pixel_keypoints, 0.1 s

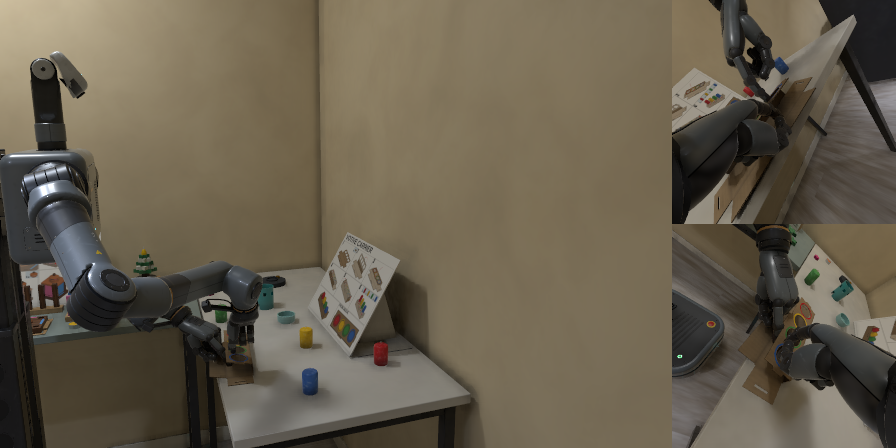R -243 332 1296, 6 100 4, -24 -3 97, 0, tips 35 78 94, 29 109 120, 6 41 65, -13 37 59. L -341 378 1404, 25 95 19, -93 17 34, 0, tips 35 -77 95, 30 -110 120, 6 -41 65, -13 -38 59. Base. Camera 622, -1 -98 -18

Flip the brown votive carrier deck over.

R401626500405697500404694500t500500499i500497501m500500500r500500500 L363646500371706503377705503t501500500i499513504m500500500r500500500 B500500500
